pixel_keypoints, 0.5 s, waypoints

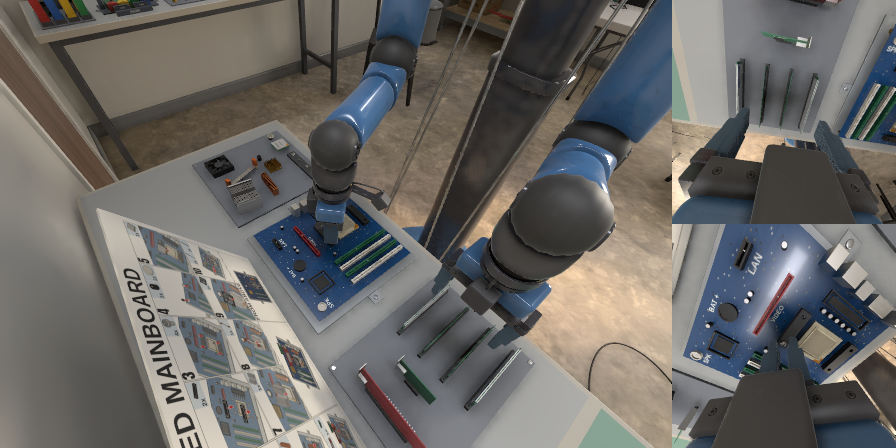R -9 20 631, -3 62 78, 12 -78 62, 15. L 199 130 452, -3 62 78, -62 -63 47, 94. Base. Camera 556, 3 -62 -78

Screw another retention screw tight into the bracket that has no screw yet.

R488409532488484526488463531 L668568500 B500500500
